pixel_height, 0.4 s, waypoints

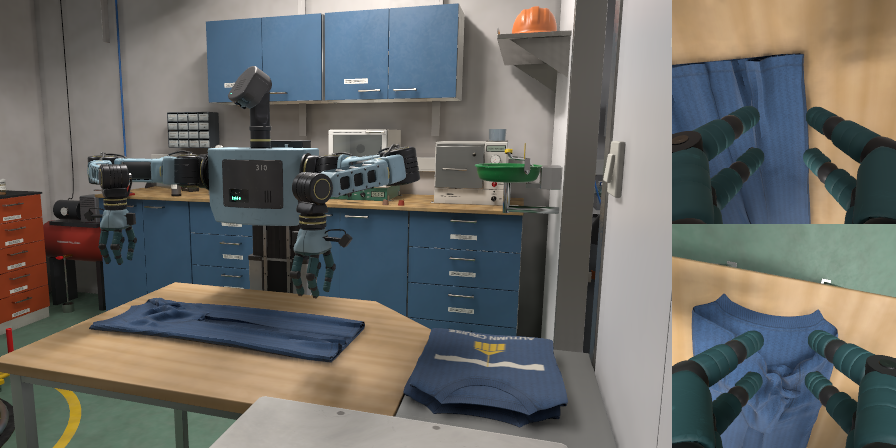R -598 333 1506, -1 100 0, 14 0 99, 32, tips 19 -22 131, 19 25 131, -19 25 131, -19 -26 132. L -50 334 1198, 0 100 0, -45 0 -90, 33, tips 19 24 131, 19 -26 132, -19 -24 131, -19 24 131. Base. Camera 493, 0 16 99, 100 0 0

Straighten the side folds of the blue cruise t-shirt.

R130263141500464500491t500502500i500495500m500496500r500505500 L316295138500499500490t500497500i500505500m500504500r500496500 B500500500
